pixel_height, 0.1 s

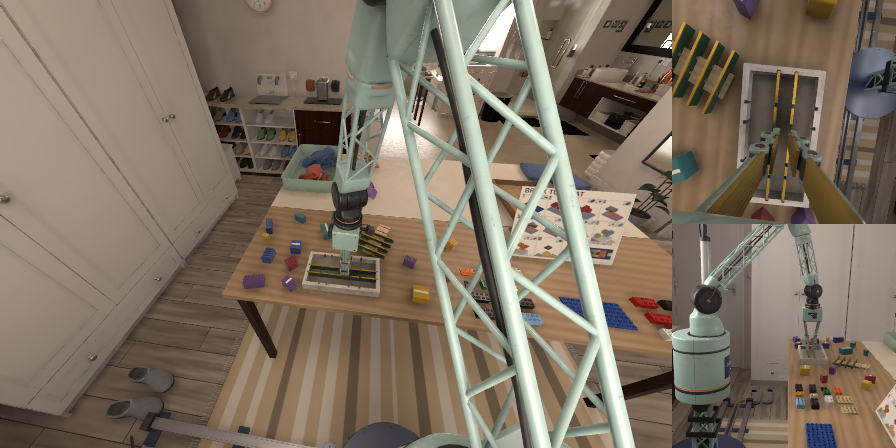R 36 710 533, 0 100 1, -17 1 -99, 18. Base. Camera 783, 0 67 74, 100 0 0

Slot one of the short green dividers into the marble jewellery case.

R353259079499511500500 B500500500
